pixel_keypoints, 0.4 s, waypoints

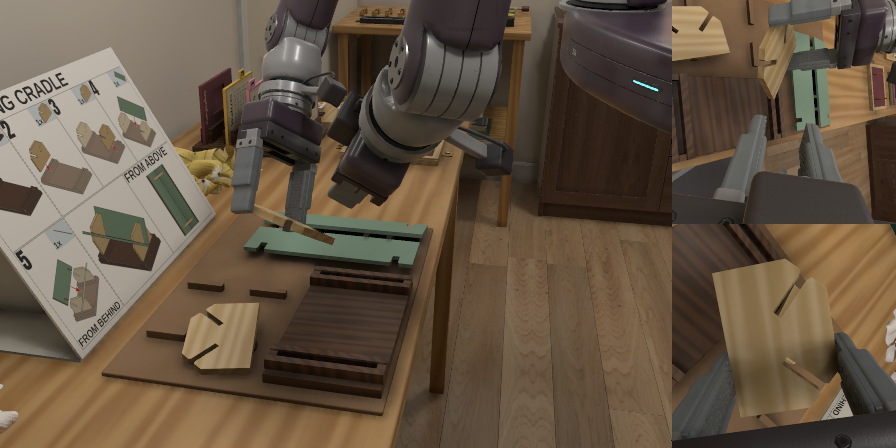R -77 -13 884, -13 97 -22, -62 -25 -75, 77. L 16 -45 733, -26 28 92, 41 -83 37, 30. Base. Camera 487, 0 -91 -41

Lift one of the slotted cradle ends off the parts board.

R461320477466483468433443460 L558357502525397502505461502 B500500500
